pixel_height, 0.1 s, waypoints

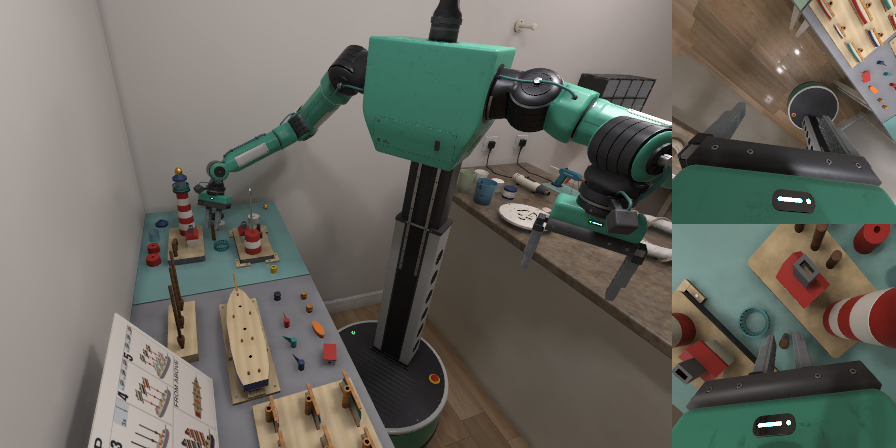R -416 719 1169, -9 94 -33, -97 -1 23, 25. L 393 331 453, 0 100 0, -82 0 57, 110. Base. Camera 782, 4 50 86, 100 -7 0

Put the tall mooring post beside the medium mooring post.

R212225064499499500483 L567274451 B500500500
